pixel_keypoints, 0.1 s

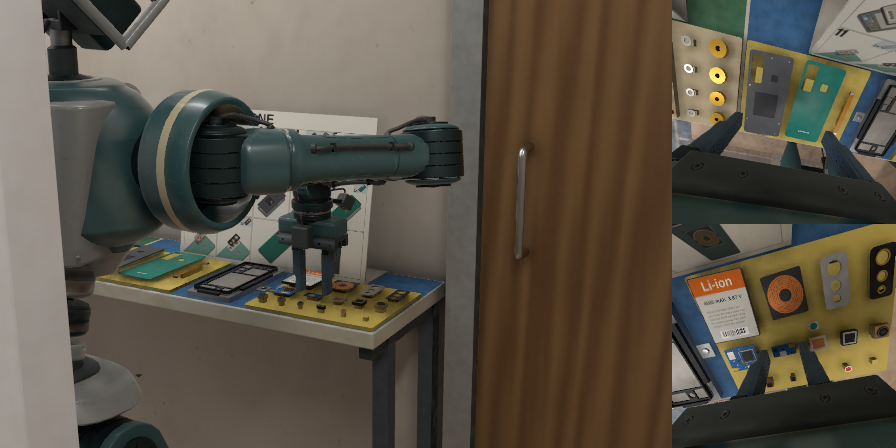R -38 105 1580, 1 97 25, 87 11 -47, 41. L -390 -27 1758, 1 97 25, 87 12 -47, 110. Base. Camera 527, -1 -97 -25

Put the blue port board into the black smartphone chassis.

R477493501463590500491597502 L292385500 B500500500
